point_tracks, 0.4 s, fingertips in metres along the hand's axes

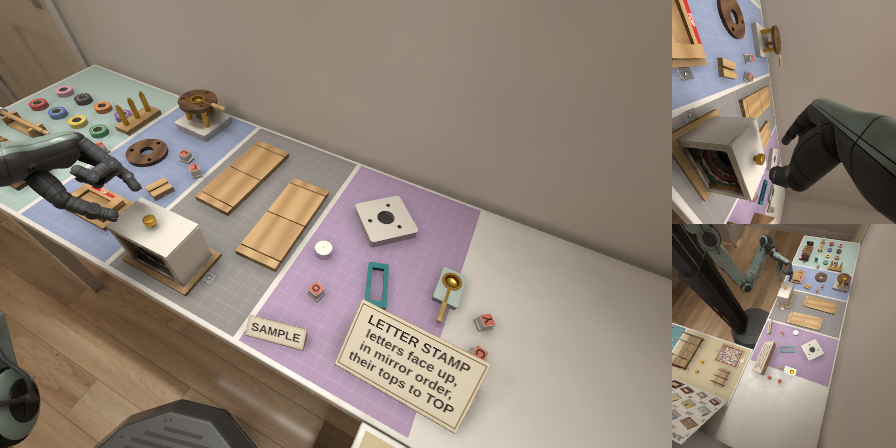R -369 -45 572, 70 54 46, 28 -80 53, 27, tips 18 24 149, 19 88 150, 8 53 84, -13 49 76. Base. Camera 619, 5 -62 -78
0: (40.3, 151.7, 0.517)
1: (109.5, 207.6, 0.560)
2: (126.5, 186.5, 0.584)
3 thumb: (0.018, 0.024, 0.149)
4 index: (0.019, 0.088, 0.150)
5 middle: (0.008, 0.053, 0.084)
6 ring: (-0.013, 0.049, 0.076)
base: (0.000, 0.000, 0.000)

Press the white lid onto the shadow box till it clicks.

0: (21.0, 140.6, 0.507)
1: (92.6, 198.8, 0.548)
2: (111.3, 177.2, 0.574)
3 thumb: (0.019, 0.024, 0.149)
4 index: (0.019, 0.089, 0.150)
5 middle: (0.008, 0.053, 0.089)
6 ring: (-0.013, 0.048, 0.079)
